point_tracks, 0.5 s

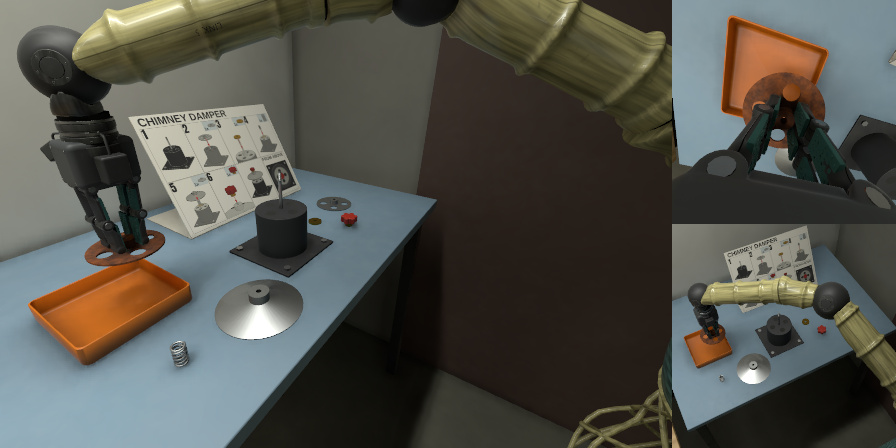R -331 16 478, -2 89 45, 52 -37 77, 21. Camera 375, 3 -89 -45
0: (97.0, 156.7, 0.424)
1: (107.7, 238.7, 0.462)
2: (135.6, 228.1, 0.494)

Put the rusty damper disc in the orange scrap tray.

0: (68.5, 174.4, 0.410)
1: (85.1, 255.7, 0.452)
2: (108.5, 246.5, 0.477)
